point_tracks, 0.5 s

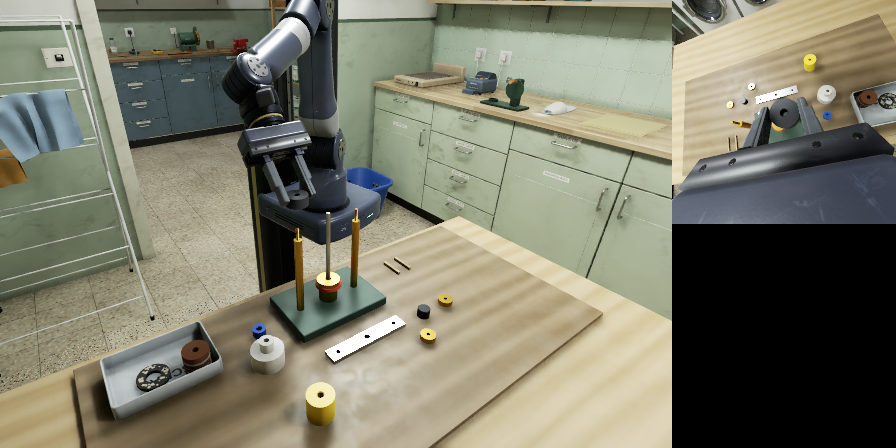R -66 -50 679, 40 90 -16, -82 27 -50, 39. Base. Camera 1360, 1 -88 -48
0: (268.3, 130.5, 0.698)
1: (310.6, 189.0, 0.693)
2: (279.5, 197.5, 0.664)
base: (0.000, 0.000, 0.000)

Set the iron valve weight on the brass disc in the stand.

0: (298.8, 132.9, 0.711)
1: (338.5, 190.7, 0.705)
2: (313.7, 197.9, 0.679)
